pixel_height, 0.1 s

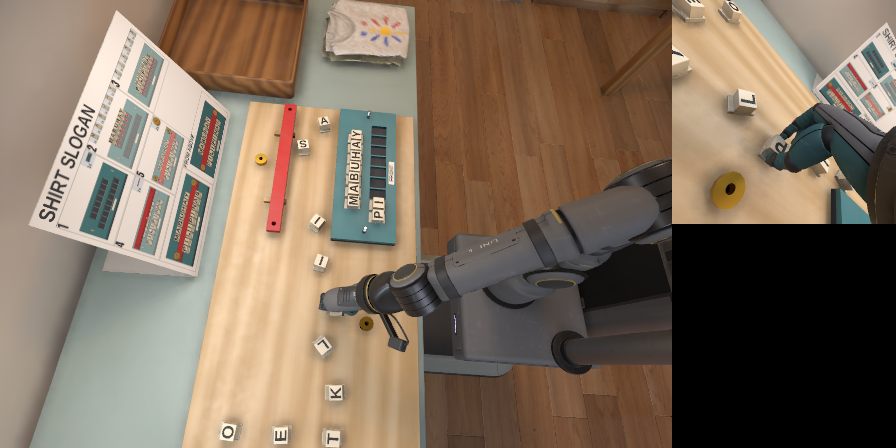R 48 704 104, 0 100 0, -99 0 10, 12, tips 13 22 105, 13 56 106, 6 37 62. Base. Camera 739, 6 93 37, 100 -7 0

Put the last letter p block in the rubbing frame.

R336307037500500500488t500506498i501494498m500500498 B500500500
